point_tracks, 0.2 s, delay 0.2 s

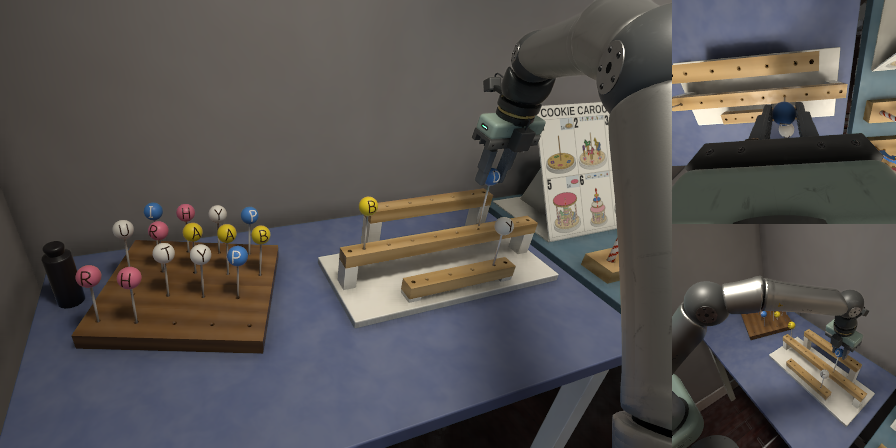R 293 -90 819, -11 78 62, 93 -14 34, 33. Base. Camera 543, 6 -85 -52
0: (512.9, 116.4, 0.744)
1: (478.3, 176.7, 0.810)
2: (500.8, 173.9, 0.828)
base: (0.000, 0.000, 0.000)

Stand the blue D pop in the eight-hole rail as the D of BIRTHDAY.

0: (509.7, 126.9, 0.754)
1: (476.1, 185.6, 0.820)
2: (497.8, 182.8, 0.837)
